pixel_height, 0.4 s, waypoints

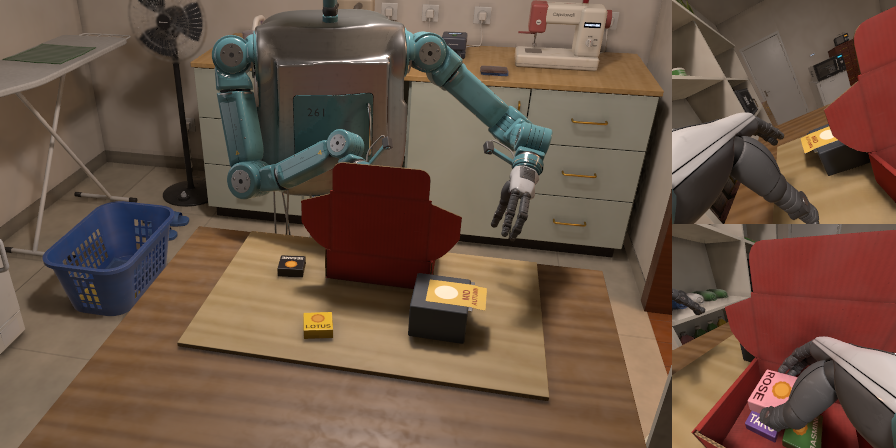R 131 714 1265, 63 77 -14, -22 0 -97, 54, tips 16 11 124, 21 79 126, 4 79 125. L 345 669 1184, -37 88 -31, 1 34 94, 96, tips 15 12 123, 21 -105 124, 4 -106 125. Base. Camera 834, 0 49 87, 100 0 0

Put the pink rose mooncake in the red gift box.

R396230110500498498486t501511499i499492498m500496499 L501226165t500500499i500500500m500500500 B500500500
